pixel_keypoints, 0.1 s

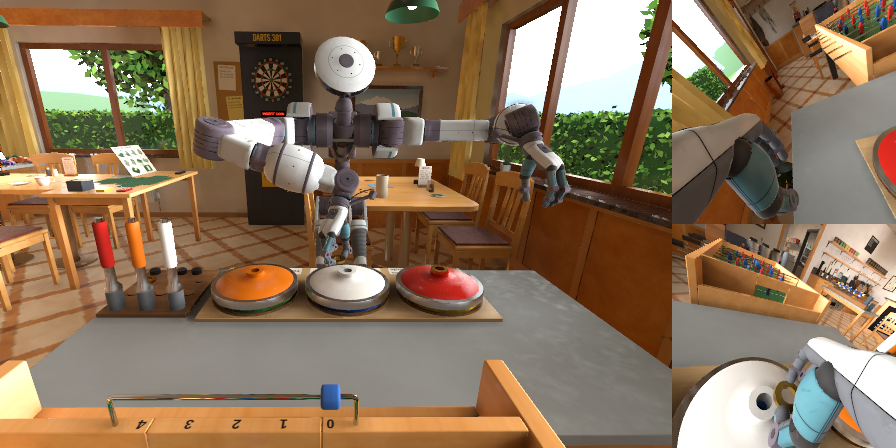R 6 115 966, 12 98 18, -57 22 -80, 25, tips 25 27 133, 25 88 135, 9 56 79. L 605 -78 964, 0 95 30, -35 -28 89, 50, tips 22 -23 153, 30 -93 154, 6 -93 154. Base. Camera 505, 1 -96 -29

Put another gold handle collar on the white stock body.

R505503495512560489507564501t500506498i501492497m500500500 L706400500688456500709463500t500500500i500500500m500500500 B500500500
